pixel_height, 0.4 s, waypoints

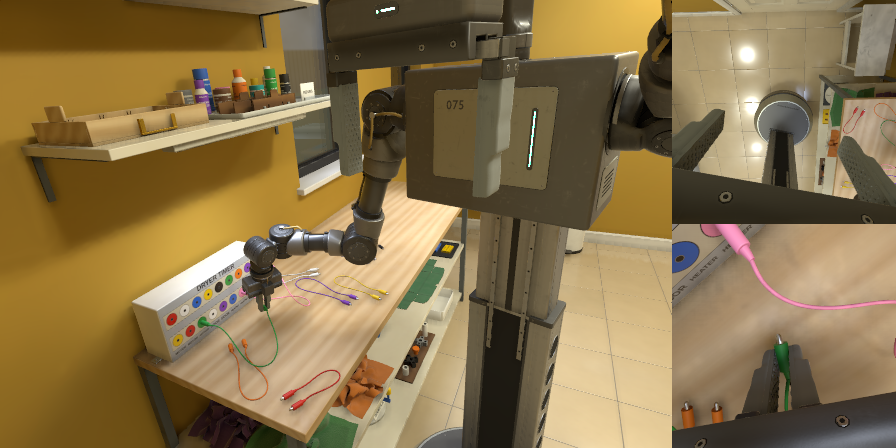R -282 667 1014, -13 98 16, 80 1 59, 11. L 51 75 291, 0 100 0, -73 0 69, 110. Base. Camera 717, -3 38 93, 100 8 0

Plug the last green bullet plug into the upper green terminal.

R252276151500490499489 L411167642500500500500 B500500500
